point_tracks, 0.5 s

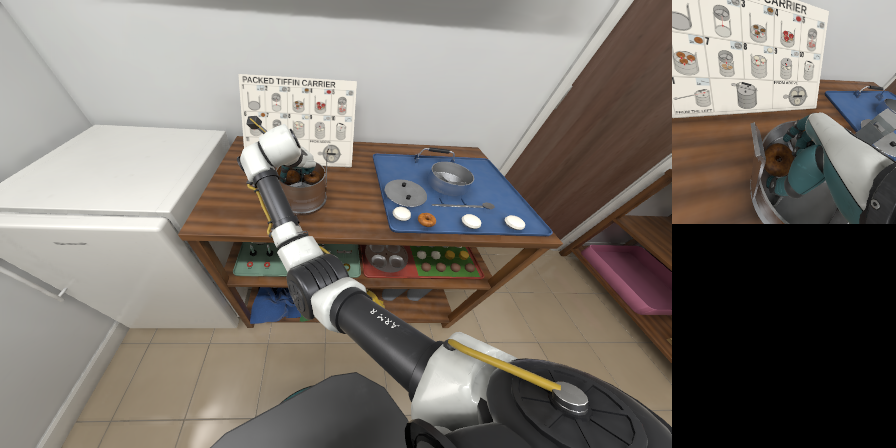R -140 -162 712, -35 43 83, 56 -61 55, 40, tips 15 9 124, 15 84 125, 7 43 74, -10 40 66, -21 39 60. Base. Head -25 40. Camera 507, 6 -68 -73
0: (299.3, 144.9, 0.612)
1: (284.6, 176.7, 0.696)
2: (297.2, 167.6, 0.729)
3: (0.015, 0.009, 0.124)
4: (0.015, 0.084, 0.125)
5: (0.007, 0.043, 0.074)
6: (-0.010, 0.040, 0.066)
7: (-0.021, 0.039, 0.060)
base: (0.000, 0.000, 0.000)
head: (-0.439, 0.699)

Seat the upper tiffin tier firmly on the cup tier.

0: (299.6, 147.6, 0.619)
1: (285.2, 178.7, 0.702)
2: (297.4, 169.8, 0.735)
3: (0.015, 0.012, 0.124)
4: (0.015, 0.082, 0.125)
7: (-0.021, 0.039, 0.059)
